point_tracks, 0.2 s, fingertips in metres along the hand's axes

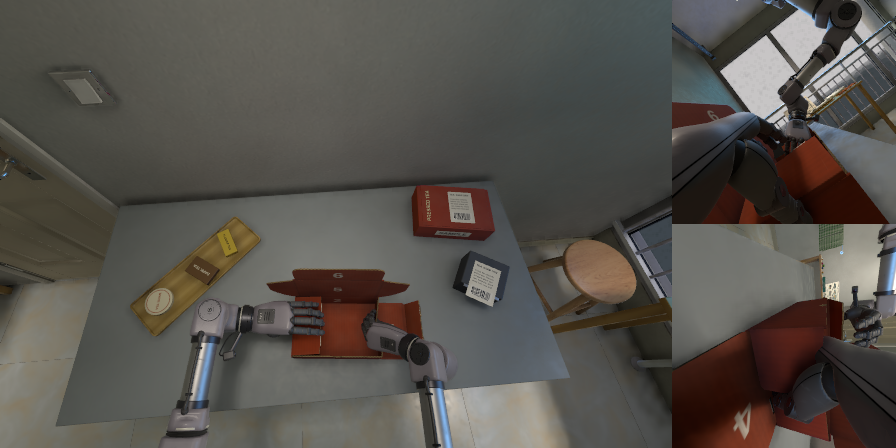R 111 285 847, -8 -27 96, -99 12 -5, 0, tips 15 40 123, 21 53 126, 5 51 125, -11 49 121, -28 47 109. L -82 272 755, 61 36 71, -79 27 55, 93, tips 15 7 124, 25 -101 125, 5 -101 125, -16 -101 122, -39 -99 105. Base. Head 0 63. Camera 905, 0 -45 -89
0: (383.2, 350.1, 0.732)
1: (376.7, 321.1, 0.847)
2: (369.9, 322.0, 0.846)
3 thumb: (0.015, 0.040, 0.123)
4 index: (0.021, 0.053, 0.126)
5 middle: (0.005, 0.051, 0.125)
6 ring: (-0.011, 0.049, 0.121)
7 little: (-0.028, 0.047, 0.109)
10: (267.0, 323.2, 0.671)
11: (287.7, 330.1, 0.786)
12: (319.8, 326.7, 0.725)
13 thumb: (0.015, 0.007, 0.124)
14 index: (0.025, -0.101, 0.125)
15 middle: (0.005, -0.101, 0.125)
16 ring: (-0.016, -0.101, 0.122)
17 little: (-0.039, -0.099, 0.105)
base: (0.000, 0.000, 0.000)
head: (-0.001, 1.101)

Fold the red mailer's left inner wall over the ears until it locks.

0: (383.3, 353.4, 0.739)
1: (376.6, 323.5, 0.854)
2: (369.8, 324.5, 0.853)
3 thumb: (0.019, 0.068, 0.110)
4 index: (0.019, 0.033, 0.117)
5 middle: (0.005, 0.043, 0.121)
6 ring: (-0.011, 0.047, 0.120)
10: (266.7, 324.2, 0.672)
11: (288.4, 330.9, 0.786)
12: (318.9, 327.6, 0.726)
13 thumb: (0.015, 0.006, 0.124)
14 index: (0.025, -0.097, 0.125)
15 middle: (0.005, -0.097, 0.125)
16 ring: (-0.016, -0.098, 0.122)
